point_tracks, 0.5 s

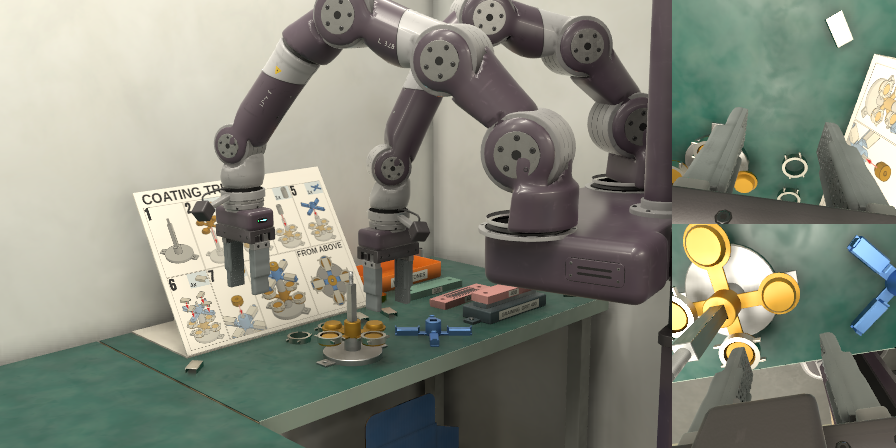R 87 125 1482, 1 98 21, 76 -14 64, 56. L -141 93 1435, 3 98 20, -65 -13 74, 56. Base. Camera 519, -3 -98 -20
0: (387.4, 227.4, 1.458)
1: (370.5, 302.8, 1.458)
2: (403.6, 293.8, 1.507)
10: (242.9, 207.6, 1.411)
11: (233.2, 277.0, 1.464)
12: (260.9, 285.6, 1.407)
base: (0.000, 0.000, 0.000)

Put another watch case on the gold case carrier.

0: (371.0, 228.5, 1.562)
1: (354.0, 298.5, 1.565)
2: (385.0, 290.0, 1.614)
10: (243.0, 207.5, 1.412)
11: (233.3, 276.9, 1.464)
12: (260.9, 285.5, 1.407)
